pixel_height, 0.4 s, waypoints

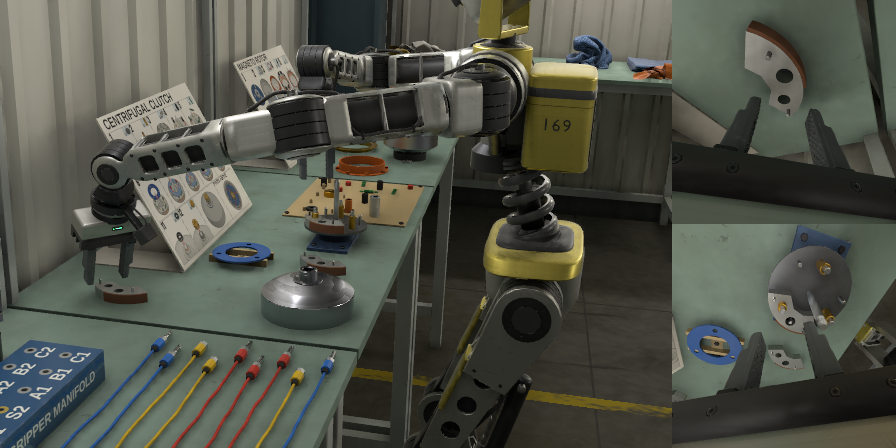R -26 425 1633, 3 99 -13, 96 1 27, 41. L -359 525 1336, -19 94 28, -81 0 -58, 48. Base. Camera 560, 1 31 95, 100 -3 0

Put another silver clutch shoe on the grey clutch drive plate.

R346145154509512501490 L106272034500500500500 B500500500
